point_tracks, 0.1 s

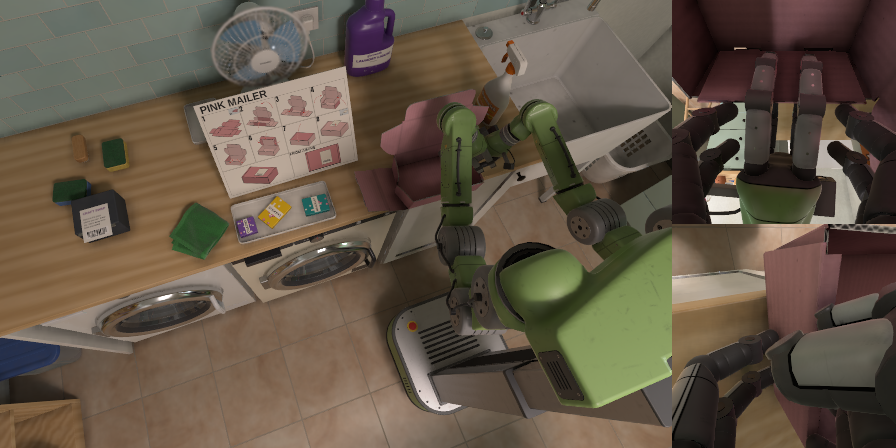R 418 -190 1254, -46 38 80, -85 8 -52, 7, tips 18 -11 144, 18 12 146, -18 13 146, -18 -10 145. L 431 -214 1193, 53 16 83, -27 -90 35, 83, tips 20 51 147, 18 -48 148, -18 -50 147, -18 50 147. Base. Camera 2021, 2 -36 -93
0: (497.6, 142.1, 1.158)
1: (470.5, 162.7, 1.261)
2: (464.7, 162.7, 1.247)
3: (0.018, -0.011, 0.144)
4: (0.018, 0.012, 0.146)
5: (-0.018, 0.013, 0.146)
6: (-0.018, -0.010, 0.145)
10: (468.5, 138.2, 1.093)
11: (472.1, 137.6, 1.211)
12: (485.6, 166.2, 1.175)
13: (0.020, 0.051, 0.147)
14: (0.018, -0.048, 0.148)
15: (-0.018, -0.050, 0.147)
16: (-0.018, 0.050, 0.147)
base: (0.000, 0.000, 0.000)

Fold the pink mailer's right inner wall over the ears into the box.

0: (498.2, 142.1, 1.157)
1: (470.3, 162.7, 1.259)
2: (466.0, 162.7, 1.249)
3: (0.018, -0.010, 0.144)
4: (0.018, 0.004, 0.142)
5: (-0.018, 0.005, 0.142)
6: (-0.018, -0.008, 0.144)
10: (467.4, 138.4, 1.092)
11: (470.8, 137.8, 1.209)
12: (484.5, 166.5, 1.174)
14: (0.018, -0.047, 0.147)
16: (-0.018, 0.050, 0.146)
